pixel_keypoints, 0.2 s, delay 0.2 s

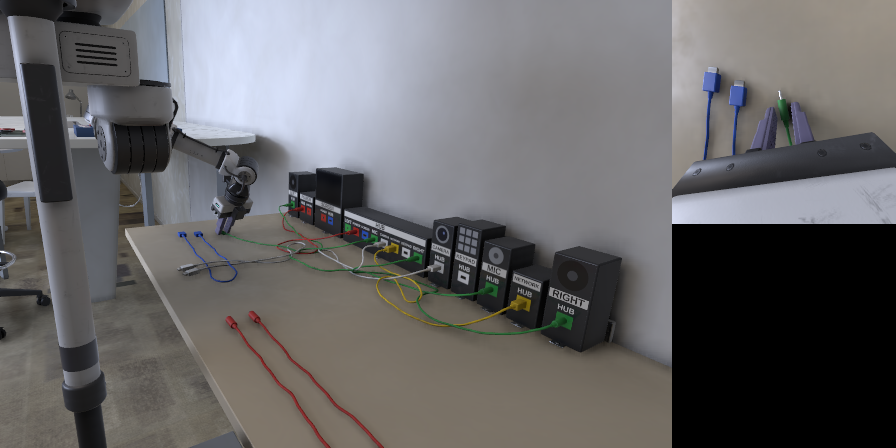R -347 16 1310, -42 74 52, 64 -16 75, 21. Base. Camera 380, 4 -97 -25

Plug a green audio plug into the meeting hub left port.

R399462500384508506390506494 B500500500
